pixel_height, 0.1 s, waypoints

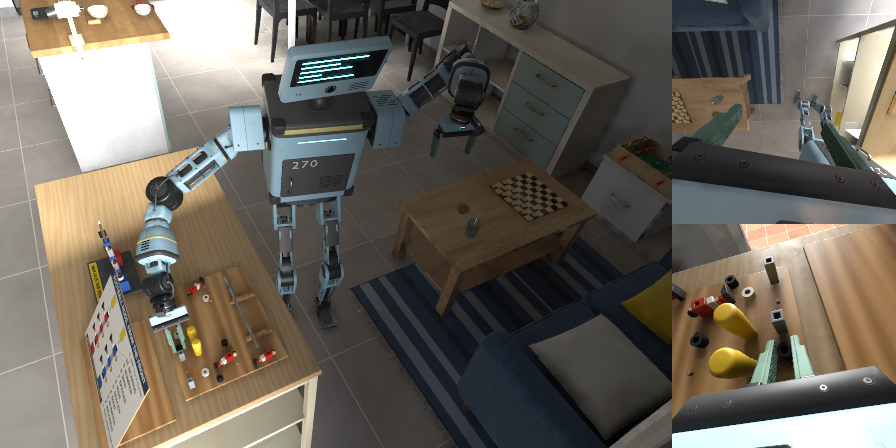R -392 1377 787, 35 69 -64, -88 -1 -48, 19. L 432 890 1236, 0 100 0, -97 0 -25, 110. Base. Camera 1403, 5 71 70, 100 -8 0

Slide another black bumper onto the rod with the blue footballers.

R176339057500500500481 L450150513500500500500 B500500500
